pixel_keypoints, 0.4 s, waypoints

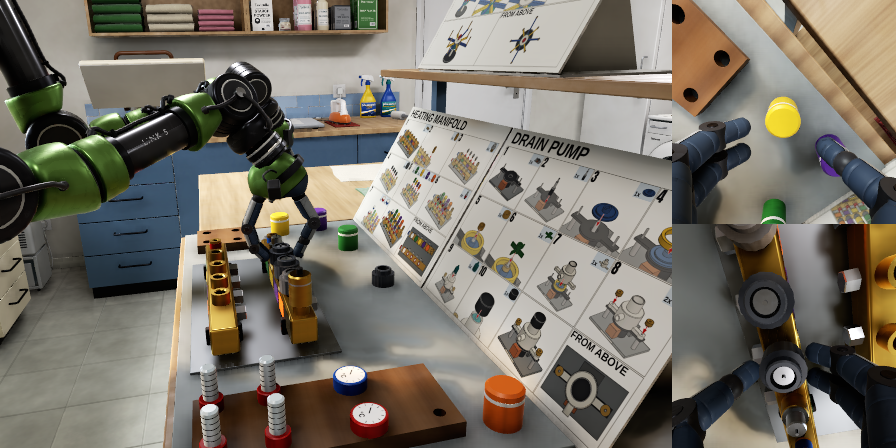R -87 40 846, 1 96 29, -99 5 -12, 37, tips 0 -28 145, 12 26 147, -12 26 147. L -124 -71 1146, 2 95 30, 58 -26 77, 54, tips 0 36 145, 12 -35 146, -12 -35 146. Base. Camera 377, -2 -95 -30

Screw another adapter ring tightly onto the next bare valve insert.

R441425500461532507429539495t500499501i500495500m500496500 L439366500454444502429456498t500500500i500500500m500500500
